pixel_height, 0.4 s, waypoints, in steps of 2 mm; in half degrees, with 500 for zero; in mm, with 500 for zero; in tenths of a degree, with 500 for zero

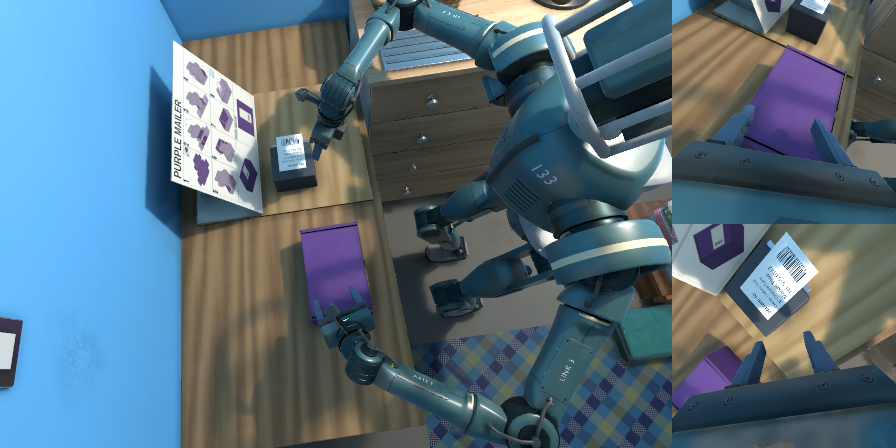R -87 890 554, -27 96 -6, 34 15 93, 54. L -49 920 157, -30 64 70, 92 1 39, 80. Base. Camera 1822, -5 94 35, 100 5 0

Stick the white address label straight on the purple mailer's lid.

R292121466469452506500
